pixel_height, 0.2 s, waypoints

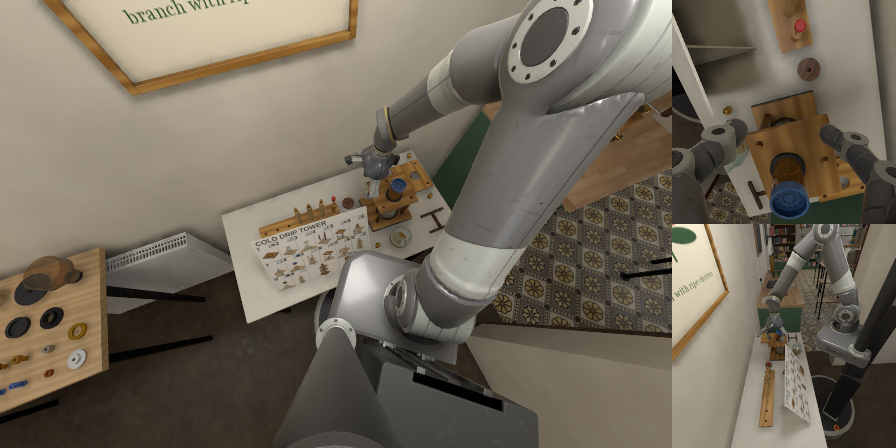R 115 706 432, -9 100 -1, -4 0 100, 72, tips 0 -48 176, 30 124 157, 0 47 178, -30 124 157. Base. Head 17 69. Camera 996, 0 93 36, 100 0 0

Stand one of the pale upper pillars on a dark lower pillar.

R350187275500508498501t500500500i500500500m500500500r500500500 B500500500 E499500
